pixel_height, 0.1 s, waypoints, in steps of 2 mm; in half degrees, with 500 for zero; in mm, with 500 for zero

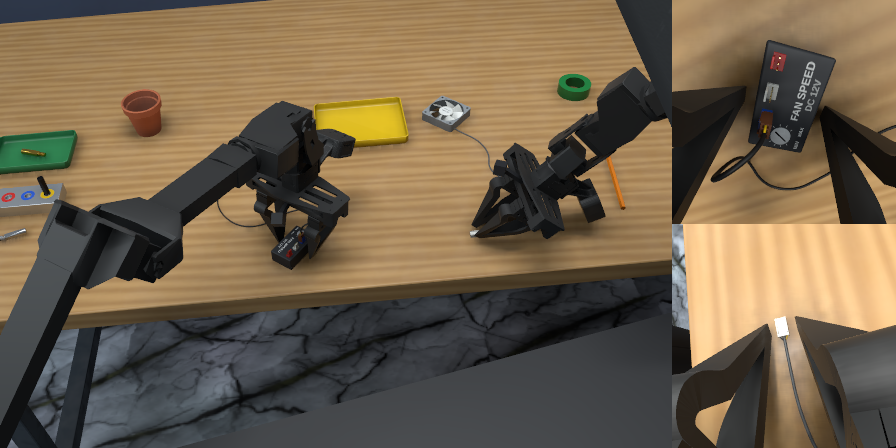R 168 753 712, -65 76 -4, -8 -1 100, 19. L -96 754 700, -5 100 -7, -81 0 59, 54. Camera 1567, -4 72 70, 100 5 0

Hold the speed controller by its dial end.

R483228406499500500500 L297241406500499499500
